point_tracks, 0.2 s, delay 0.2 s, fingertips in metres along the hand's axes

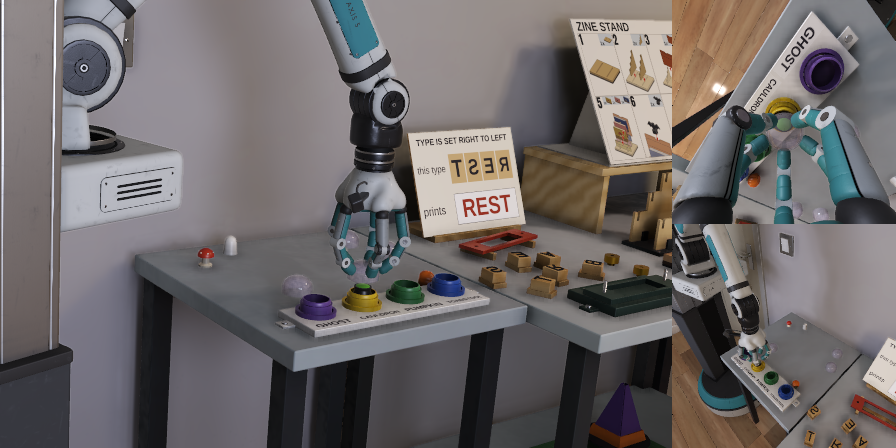R 44 60 1705, -8 96 26, -36 -27 89, 38, tips 0 -26 146, 26 -8 146, 16 23 146, -16 22 146, -25 -8 146. Base. Camera 1427, 8 -96 -26
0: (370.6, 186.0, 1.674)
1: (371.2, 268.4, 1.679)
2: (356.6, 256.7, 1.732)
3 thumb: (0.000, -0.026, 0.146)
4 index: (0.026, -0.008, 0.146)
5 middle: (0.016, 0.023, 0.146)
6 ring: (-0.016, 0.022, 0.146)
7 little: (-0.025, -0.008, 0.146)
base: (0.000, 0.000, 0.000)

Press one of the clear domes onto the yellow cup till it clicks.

0: (369.9, 195.4, 1.678)
1: (368.5, 276.0, 1.690)
2: (357.8, 267.2, 1.728)
3 thumb: (0.000, -0.011, 0.139)
4 index: (0.007, -0.001, 0.135)
5 middle: (0.004, 0.005, 0.136)
6 ring: (-0.006, 0.005, 0.136)
7 little: (-0.006, -0.002, 0.135)
